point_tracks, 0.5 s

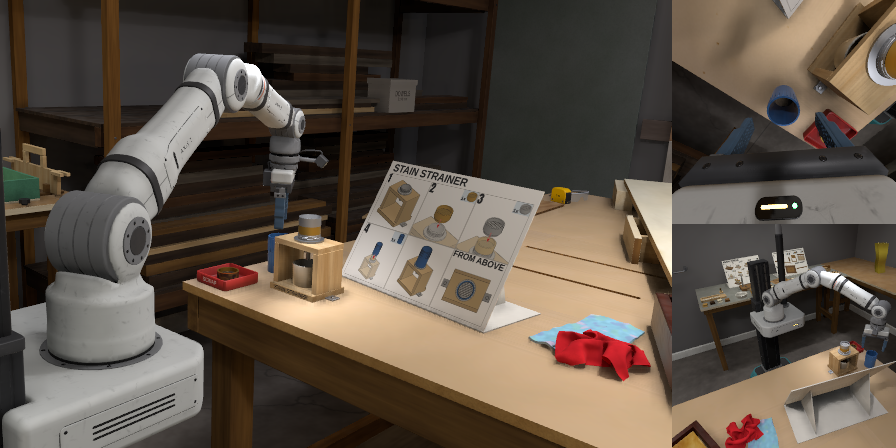R -129 -12 1670, -8 97 24, -1 24 -97, 88. Camera 506, 5 -97 -23
0: (282.9, 167.0, 1.642)
1: (281.7, 212.6, 1.723)
2: (277.7, 223.3, 1.617)

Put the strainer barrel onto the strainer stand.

0: (281.9, 170.5, 1.646)
1: (280.5, 216.0, 1.726)
2: (279.7, 226.8, 1.621)
